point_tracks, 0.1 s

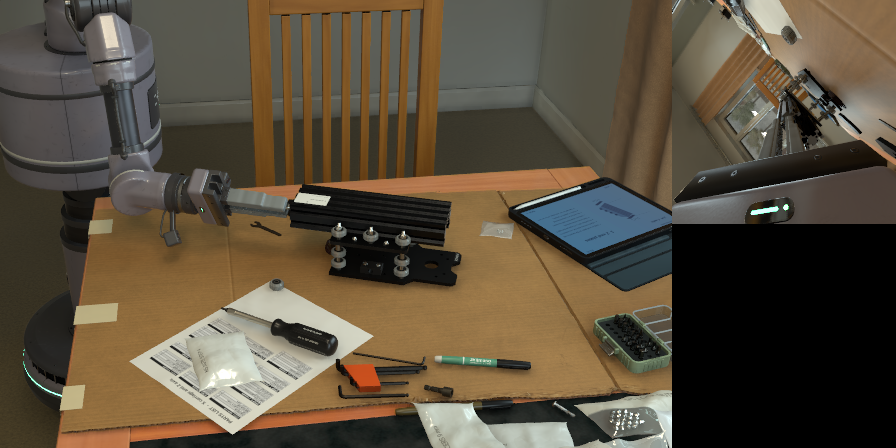R -93 -28 1493, 97 13 -20, 12 47 87, 9. Camera 830, 1 -86 -50
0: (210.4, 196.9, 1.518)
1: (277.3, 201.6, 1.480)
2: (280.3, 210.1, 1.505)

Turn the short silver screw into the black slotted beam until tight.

0: (210.3, 197.2, 1.518)
1: (276.4, 199.4, 1.474)
2: (281.0, 212.4, 1.512)
